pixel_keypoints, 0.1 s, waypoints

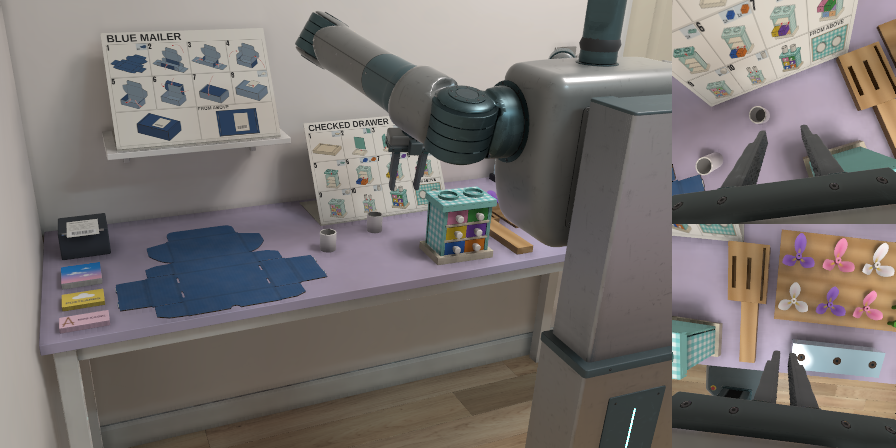R 574 -173 1805, -2 92 39, 95 -11 30, 14. L 184 -106 1795, -8 77 63, 99 -2 16, 56. Base. Camera 762, 1 -92 -39

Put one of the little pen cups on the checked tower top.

R716339501704404501716403502 L556389522566448513539448515 B500501500
